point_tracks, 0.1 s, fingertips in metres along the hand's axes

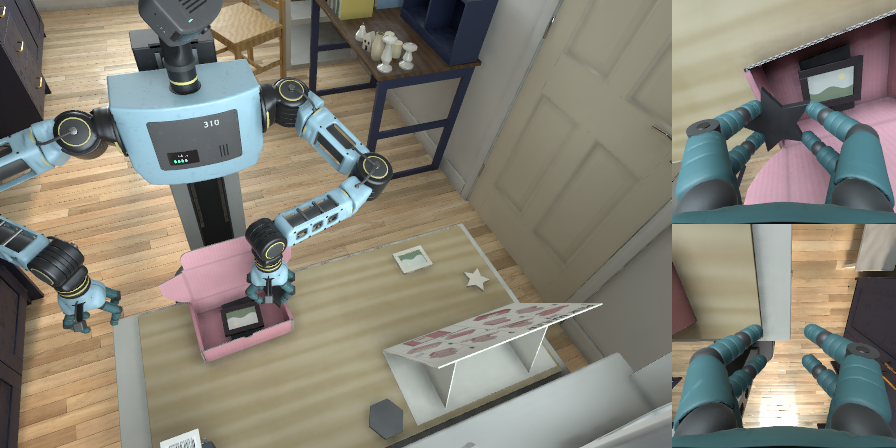R -533 211 942, -8 63 77, -93 23 -29, 40, tips 19 -28 131, 19 28 131, -19 28 131, -19 -28 131. L -159 169 1033, -7 62 78, -99 2 -10, 41, tips 18 28 130, 19 -29 131, -19 -28 130, -19 27 130. Base. Camera 1051, 8 -63 -77
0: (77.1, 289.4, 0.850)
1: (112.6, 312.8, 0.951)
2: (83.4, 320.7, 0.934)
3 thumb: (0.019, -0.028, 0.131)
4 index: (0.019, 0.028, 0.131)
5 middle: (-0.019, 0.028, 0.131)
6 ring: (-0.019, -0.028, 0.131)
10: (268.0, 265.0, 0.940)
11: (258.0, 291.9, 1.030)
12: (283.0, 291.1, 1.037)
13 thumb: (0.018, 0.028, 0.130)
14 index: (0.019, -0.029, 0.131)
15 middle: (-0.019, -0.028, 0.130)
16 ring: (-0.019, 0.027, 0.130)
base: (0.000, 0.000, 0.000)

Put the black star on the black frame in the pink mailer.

0: (76.9, 289.5, 0.850)
1: (112.6, 312.8, 0.951)
2: (83.2, 320.9, 0.934)
3 thumb: (0.019, -0.029, 0.131)
10: (236.6, 269.3, 0.923)
11: (232.1, 296.5, 1.014)
12: (251.4, 295.9, 1.019)
13 thumb: (0.019, 0.017, 0.128)
14 index: (0.019, -0.010, 0.126)
15 middle: (-0.019, -0.011, 0.126)
16 ring: (-0.019, 0.011, 0.126)
